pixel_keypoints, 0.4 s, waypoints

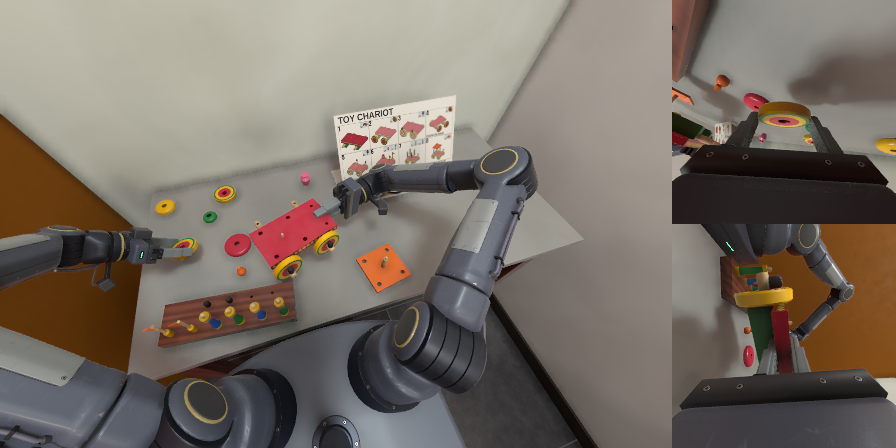R -44 -20 654, -80 50 -34, 2 -55 -84, 17. L -424 62 684, 53 8 84, -80 -27 53, 72. Base. Camera 669, 0 -57 -82

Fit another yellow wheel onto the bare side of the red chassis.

R518455501483491492482482505 L325479524373498492381495474 B500500500
